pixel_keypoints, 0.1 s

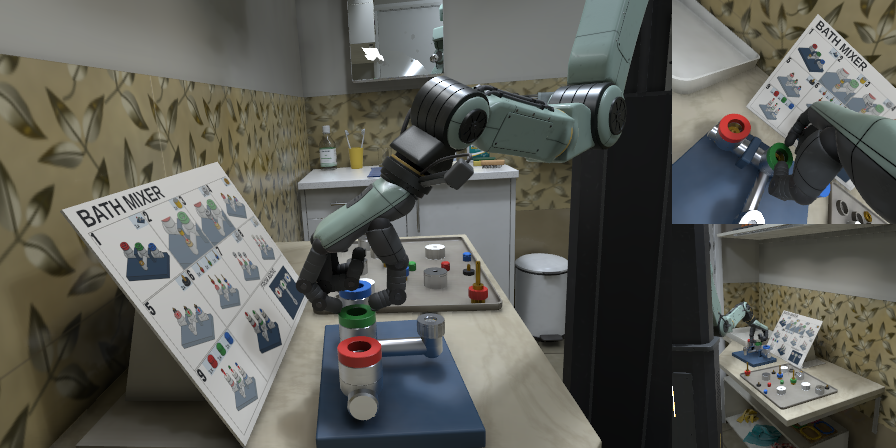R 25 108 581, 7 97 22, -100 6 4, 17, tips 22 31 129, 23 81 130, 8 53 88, -13 48 79. Base. Camera 337, -7 -97 -23

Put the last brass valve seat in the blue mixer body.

R511483502534622503502626502t500499500m500500500r500500500
